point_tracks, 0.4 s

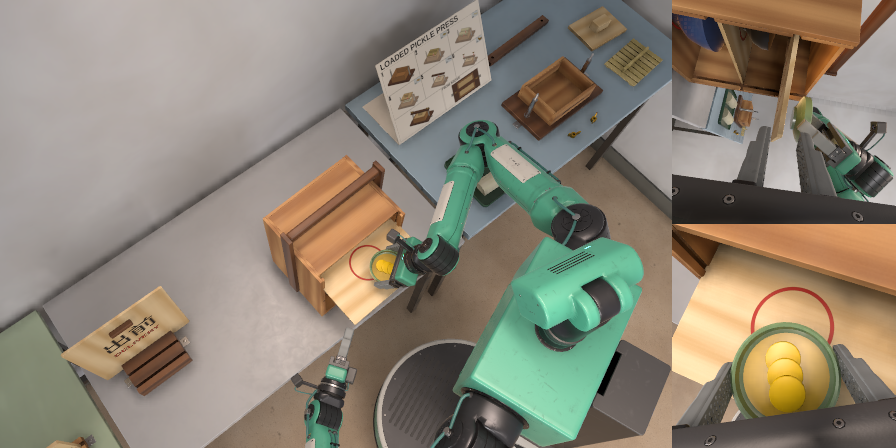R 125 108 1561, -50 18 85, 32 -87 38, 91. L 32 276 1538, 29 -88 37, 0 -39 -92, 26. Base. Camera 1765, 1 -40 -92
0: (413.4, 259.6, 1.460)
1: (378.1, 285.8, 1.540)
2: (390.9, 246.4, 1.582)
10: (333.5, 380.6, 1.493)
11: (347.9, 331.5, 1.517)
12: (347.5, 335.6, 1.559)
base: (0.000, 0.000, 0.000)

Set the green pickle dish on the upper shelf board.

0: (400.6, 253.6, 1.473)
1: (366.8, 278.0, 1.556)
2: (378.7, 242.6, 1.594)
10: (333.5, 380.5, 1.493)
11: (348.0, 331.4, 1.517)
12: (347.5, 335.6, 1.559)
